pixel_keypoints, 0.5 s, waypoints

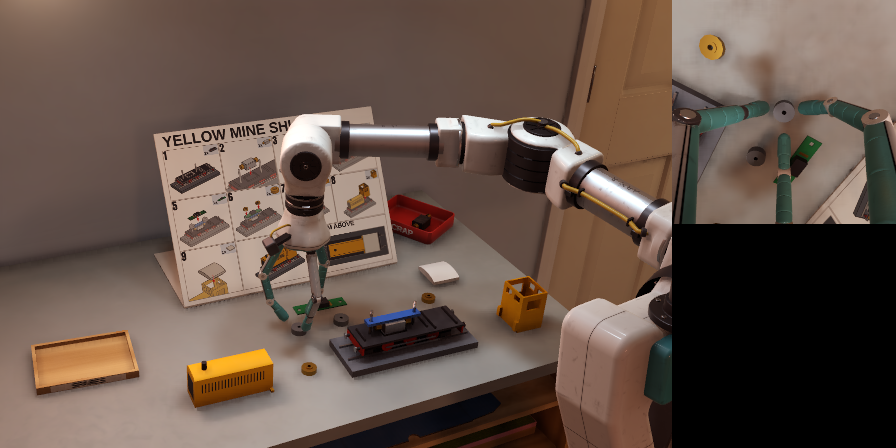R -60 153 1468, -5 88 48, -41 -46 79, 37, tips 0 -25 200, 21 12 199, -21 13 200. Camera 878, 5 -87 -48

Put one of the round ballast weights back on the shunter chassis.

R465559507469663508457638505t500500500i499500500m500500500
